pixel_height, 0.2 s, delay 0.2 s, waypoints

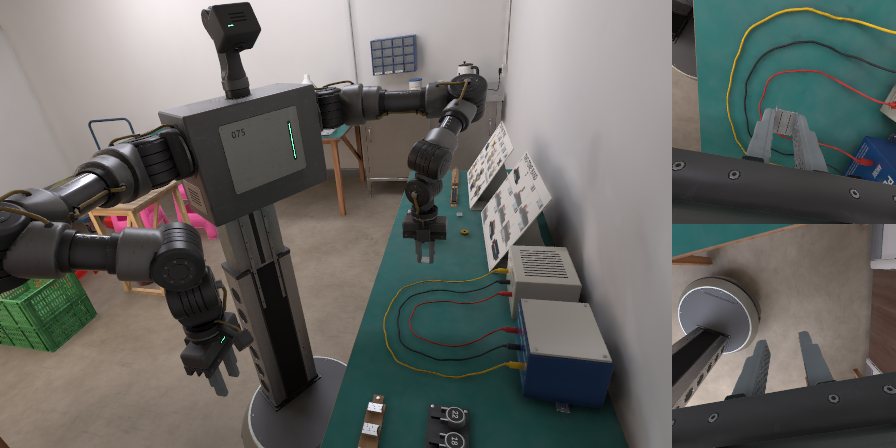R -281 563 501, 0 100 0, -27 0 -96, 33. L 168 603 892, -1 100 0, 95 0 -30, 21. Base. Camera 780, -6 46 88, 99 13 0

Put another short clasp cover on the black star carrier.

R226379217500500500500 L439240175500502500479 B500500500
